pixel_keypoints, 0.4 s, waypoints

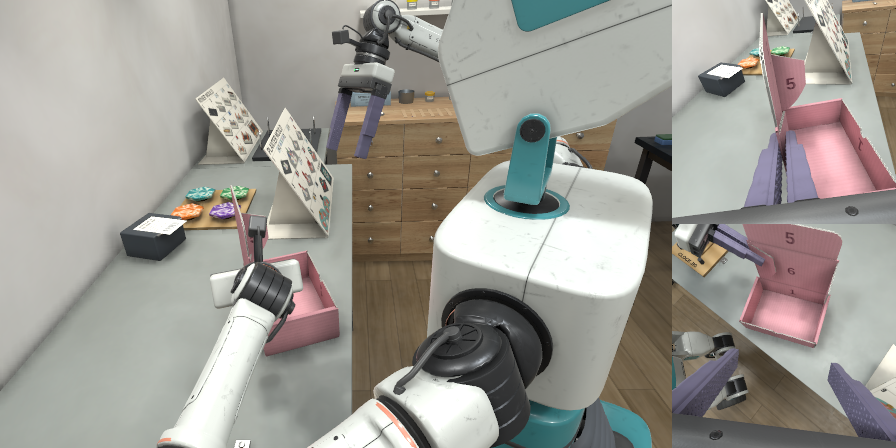R 22 -157 911, -26 95 17, -47 -28 84, 111. L -151 90 797, -23 2 97, 96 -17 23, 6. Base. Camera 625, -4 -88 -48

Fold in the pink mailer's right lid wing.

R525298500 L423581464439567474406578468 B500500500
